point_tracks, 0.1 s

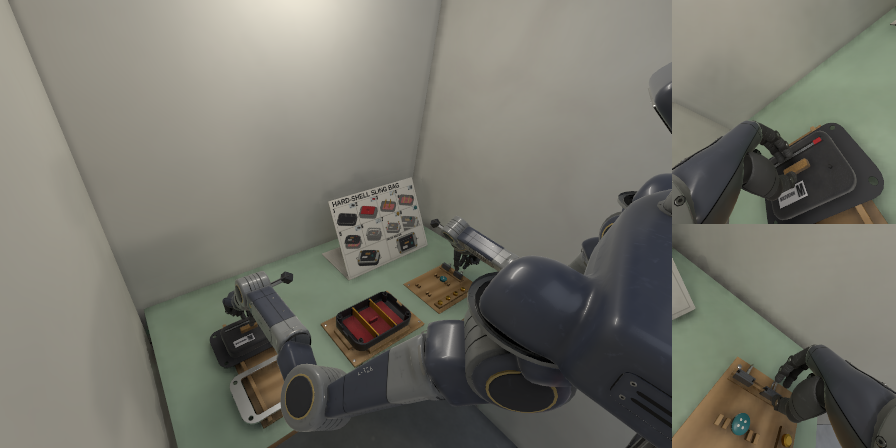R 458 155 1211, -3 85 53, 83 -28 49, 16, tips 15 31 125, 24 63 126, 6 62 125, -10 40 66, -22 39 60. L -249 267 934, -3 85 53, 60 44 -67, 20, tips 15 -30 124, 24 -64 125, 6 -65 126, -10 -40 66, -21 -39 60. Base. Camera 1623, 3 -85 -53
0: (467.1, 238.3, 1.147)
1: (456.1, 266.8, 1.202)
2: (462.4, 263.5, 1.220)
3: (0.015, 0.031, 0.125)
4: (0.024, 0.063, 0.126)
5: (0.006, 0.062, 0.125)
6: (-0.010, 0.040, 0.066)
7: (-0.022, 0.039, 0.060)
10: (242.5, 285.4, 0.871)
11: (250.6, 321.3, 0.921)
12: (244.7, 312.5, 0.948)
13: (0.015, -0.030, 0.124)
14: (0.024, -0.064, 0.125)
15: (0.006, -0.065, 0.126)
16: (-0.010, -0.040, 0.066)
17: (-0.021, -0.039, 0.060)
base: (0.000, 0.000, 0.000)

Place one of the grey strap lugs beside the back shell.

0: (466.4, 241.3, 1.154)
1: (455.5, 269.5, 1.209)
2: (461.7, 266.1, 1.226)
10: (242.4, 285.5, 0.870)
11: (250.6, 321.4, 0.921)
12: (244.7, 312.6, 0.947)
15: (0.006, -0.065, 0.125)
17: (-0.021, -0.039, 0.059)
